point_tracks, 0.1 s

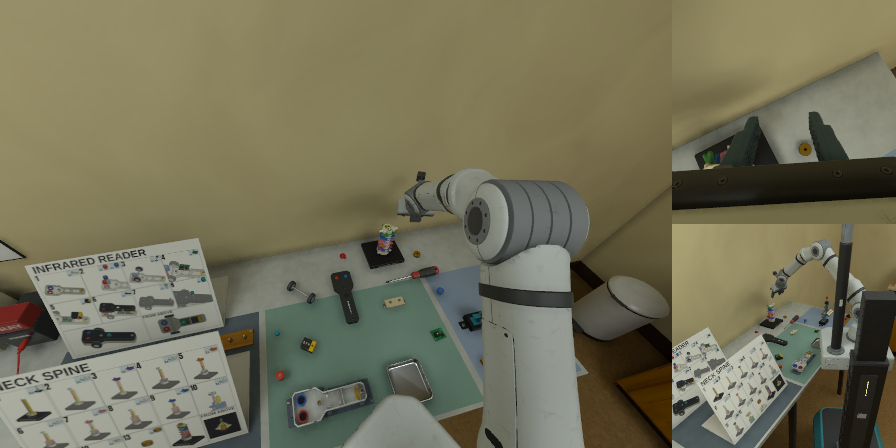R 271 -37 874, 20 15 97, 98 5 -21, 51. Base. Head 50 46. Camera 796, 0 -69 -72
0: (415.7, 204.8, 0.757)
1: (401.4, 212.1, 0.881)
2: (422.3, 212.8, 0.866)
base: (0.000, 0.000, 0.000)
head: (0.873, 0.805)

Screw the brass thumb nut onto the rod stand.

0: (420.4, 207.4, 0.794)
1: (409.5, 220.2, 0.911)
2: (427.3, 223.1, 0.891)
head: (0.872, 0.804)
